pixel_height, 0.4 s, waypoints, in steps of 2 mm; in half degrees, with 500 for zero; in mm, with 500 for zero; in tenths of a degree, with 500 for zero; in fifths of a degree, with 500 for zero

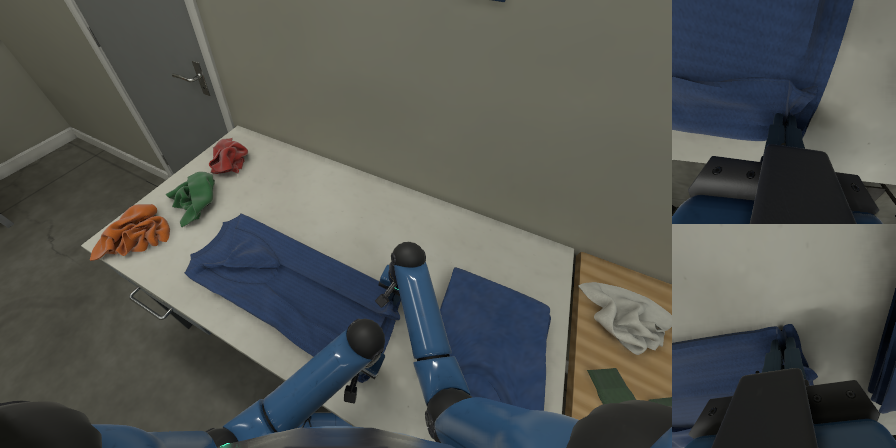R 168 818 366, 0 100 0, 87 0 -49, 8. L 59 818 181, 0 100 0, 87 0 -50, 6. Base. Head 0 52. Camera 1655, 0 79 62, 100 0 0

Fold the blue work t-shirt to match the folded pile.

R392297417500500500496 L359366417500500501516 B500500500
